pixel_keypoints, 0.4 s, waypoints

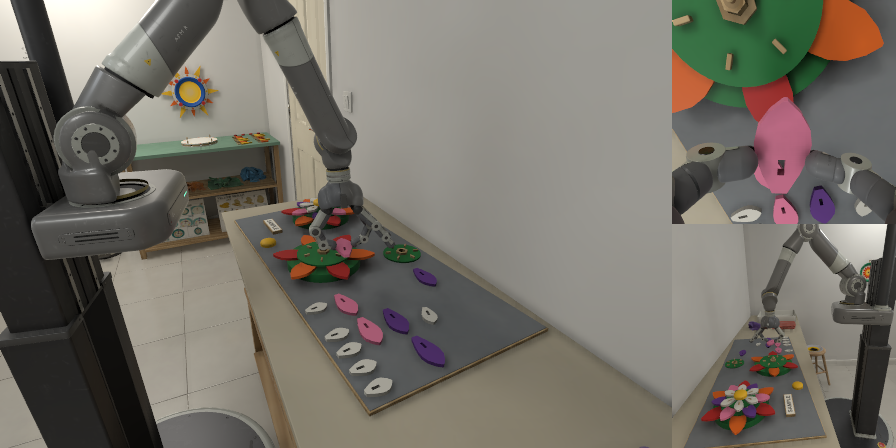R 23 59 990, 9 95 31, 99 -13 10, 36, tips 0 -33 158, 30 119 162, 0 27 160, -30 114 165. Base. Camera 563, -3 -92 -39

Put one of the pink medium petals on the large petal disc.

R488448640484507637497506630t500501499i500501500m500497499r500500500 B500500500
